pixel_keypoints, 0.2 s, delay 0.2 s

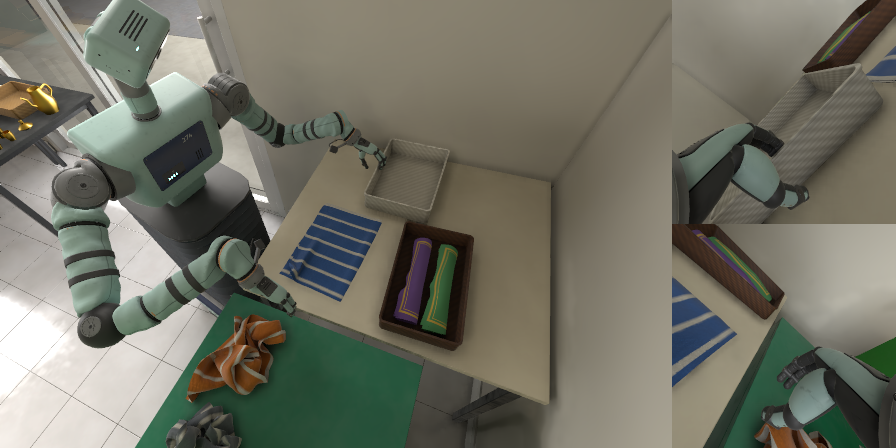R -135 208 808, 11 63 77, 82 38 -43, 34, tips 13 16 105, 17 63 105, 3 63 105. L 137 -210 1140, 30 66 69, -87 -10 48, 43, tips 13 -12 105, 18 -67 105, 3 -67 105. Base. Camera 838, -7 -61 -79

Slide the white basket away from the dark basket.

R435585500441612498454625502t500500500i500500500m500500500 L516366509515407508528408516t500499500i500500501m500500500 B500500500
